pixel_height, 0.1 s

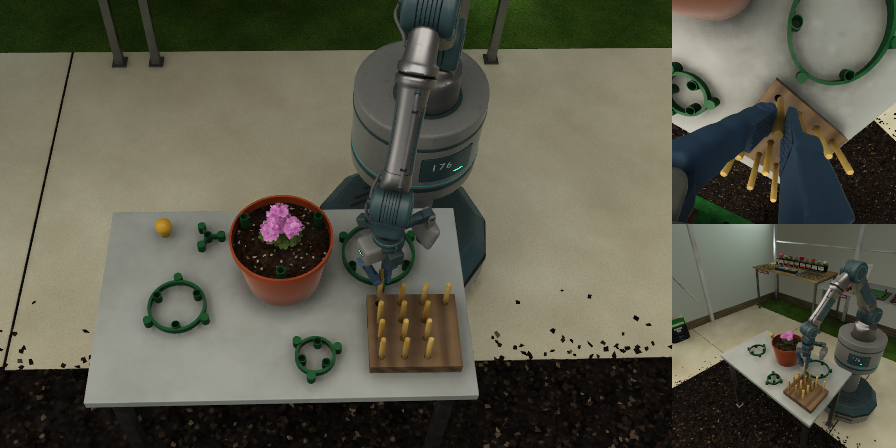R 130 1523 946, 0 100 -1, 91 0 42, 10. Base. Camera 1657, 1 82 58, 100 -2 0

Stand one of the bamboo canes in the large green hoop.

R383254153500500500490
